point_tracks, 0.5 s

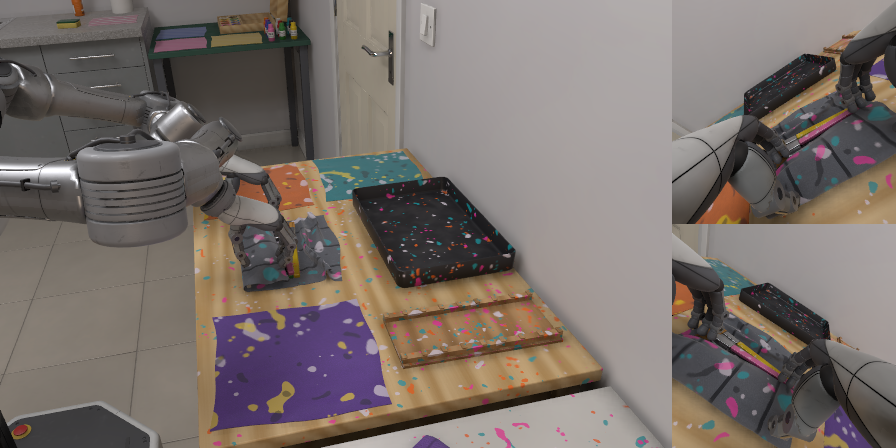R -135 60 1086, 2 82 56, 97 -15 17, 48, tips 13 18 134, 25 82 135, 7 82 135, -11 82 132. L -174 -12 1218, 5 91 42, -97 14 -18, 49, tips 13 -18 134, 25 -84 136, 7 -83 136, -11 -82 131. Base. Camera 1427, -4 -87 -49
0: (255.6, 200.5, 1.018)
1: (243.9, 258.0, 1.080)
2: (280.2, 252.3, 1.091)
3: (0.013, 0.018, 0.134)
4: (0.025, 0.082, 0.135)
5: (0.007, 0.082, 0.135)
6: (-0.011, 0.082, 0.132)
10: (244.9, 162.4, 1.168)
11: (235.0, 219.4, 1.212)
12: (268.1, 214.9, 1.224)
13: (0.013, -0.018, 0.134)
14: (0.025, -0.084, 0.136)
15: (0.007, -0.083, 0.136)
16: (-0.011, -0.082, 0.131)
base: (0.000, 0.000, 0.000)

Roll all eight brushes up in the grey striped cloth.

0: (256.4, 206.0, 1.024)
1: (246.3, 262.7, 1.086)
2: (279.4, 257.5, 1.097)
3: (0.013, 0.022, 0.134)
4: (0.025, 0.080, 0.135)
5: (0.007, 0.080, 0.135)
6: (-0.011, 0.079, 0.132)
10: (245.9, 167.2, 1.173)
11: (237.7, 223.5, 1.218)
12: (267.5, 219.4, 1.229)
13: (0.014, -0.022, 0.134)
14: (0.025, -0.080, 0.135)
15: (0.007, -0.080, 0.135)
16: (-0.011, -0.078, 0.131)
